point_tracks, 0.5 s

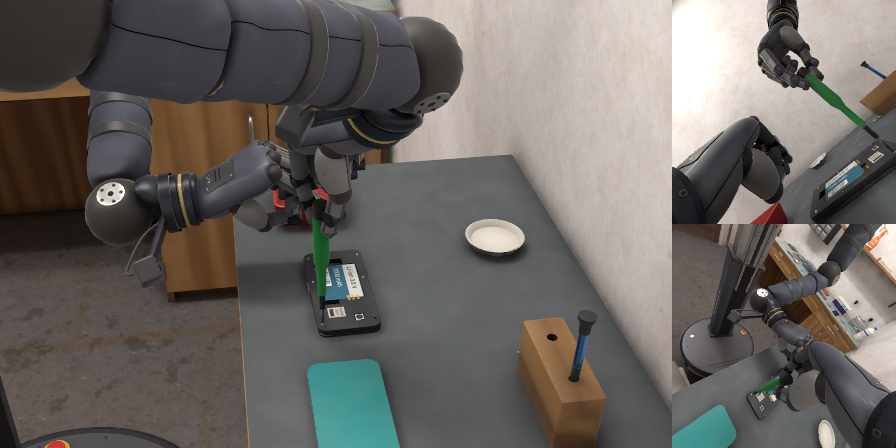R -13 -4 846, 0 82 57, -59 -46 66, 1, tips 15 37 124, 16 62 125, 7 45 63, -10 43 56, -22 42 51. L -16 -18 977, 85 29 44, -50 69 52, 0, tips 21 -44 81, 17 -48 124, 6 -44 74, -10 -40 66, -23 -38 60. Base. Camera 1489, -1 -83 -56
0: (320.4, 106.7, 0.778)
1: (328.2, 223.3, 0.840)
2: (315.6, 213.4, 0.853)
3: (0.015, 0.037, 0.124)
4: (0.016, 0.062, 0.125)
5: (0.007, 0.045, 0.063)
6: (-0.010, 0.043, 0.056)
7: (-0.022, 0.042, 0.051)
10: (223.3, 172.8, 0.925)
11: (316.6, 213.4, 0.983)
12: (325.5, 200.9, 0.972)
13: (0.021, -0.044, 0.081)
14: (0.017, -0.048, 0.124)
15: (0.006, -0.044, 0.074)
16: (-0.010, -0.040, 0.066)
17: (-0.023, -0.038, 0.060)
base: (0.000, 0.000, 0.000)

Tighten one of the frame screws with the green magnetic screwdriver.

0: (320.3, 110.1, 0.779)
1: (327.4, 226.1, 0.841)
2: (316.9, 216.0, 0.855)
3: (0.018, 0.056, 0.117)
4: (0.018, 0.044, 0.118)
6: (-0.010, 0.042, 0.056)
7: (-0.021, 0.041, 0.051)
10: (224.0, 172.8, 0.925)
11: (317.2, 213.5, 0.983)
12: (326.1, 201.0, 0.972)
14: (0.017, -0.048, 0.125)
15: (0.006, -0.044, 0.075)
